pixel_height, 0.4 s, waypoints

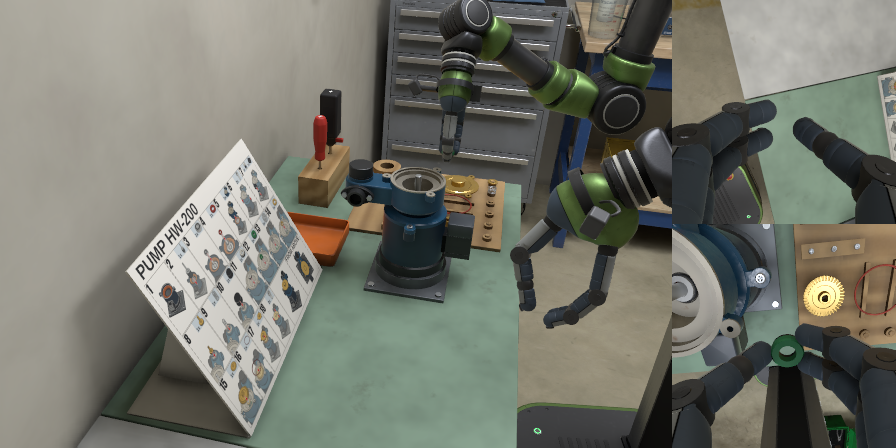R 220 521 1131, 0 100 1, 24 -1 97, 16, tips 0 -17 145, 12 16 147, -12 16 147. L 234 447 569, -36 91 -23, -84 -20 51, 13, tips 0 15 145, 12 -14 147, -12 -15 147. Base. Camera 740, 1 52 85, 100 -2 0

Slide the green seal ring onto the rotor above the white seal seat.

R421159230499500500485t500504499i500497499m500498500 L542304293500500500499t500499499i500500500m500500500 B500500500
